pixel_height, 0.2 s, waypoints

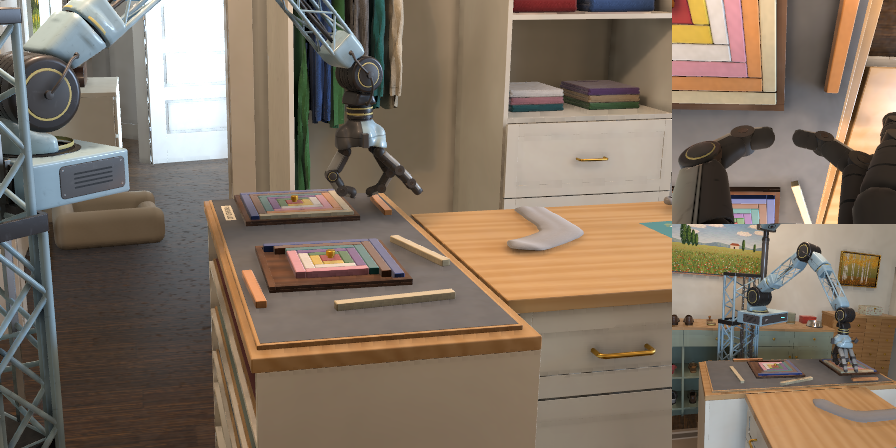R 58 502 2117, 3 100 0, 98 -2 18, 21, tips 0 -23 158, 30 124 157, 0 21 160, -30 124 157. Base. Camera 575, 0 26 97, 100 0 0

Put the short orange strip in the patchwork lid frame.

R370189072501499501499t500500500i500500500m500500500r500500500 B500500500
